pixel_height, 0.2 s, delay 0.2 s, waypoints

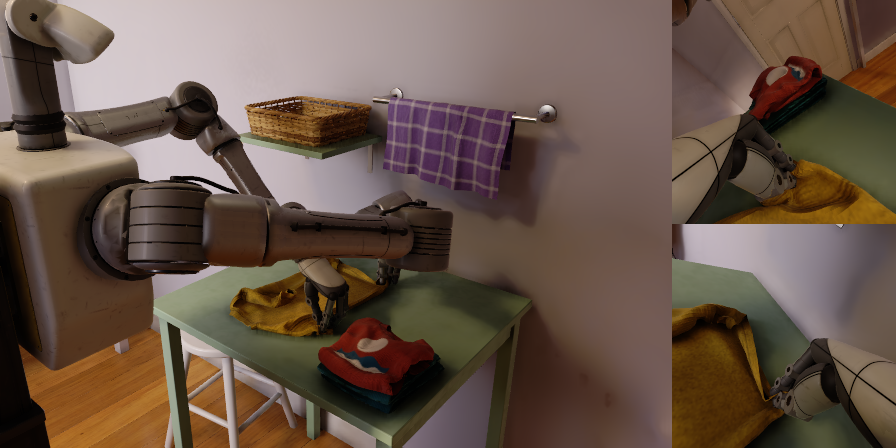R 121 636 1258, -7 99 -8, 19 9 98, 0, tips 18 46 134, 27 55 136, 5 54 137, -11 51 131. L -22 645 1059, 0 100 0, -80 0 61, 0, tips 17 -41 135, 26 -54 136, 6 -53 135, -11 -52 131. Base. Camera 662, 0 36 93, 100 0 0

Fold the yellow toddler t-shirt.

R383277026500500500500t503528487i493481492m500488494r500501500 L324325013500500500500t504468486i494519491m500508496r500500500 B500500500
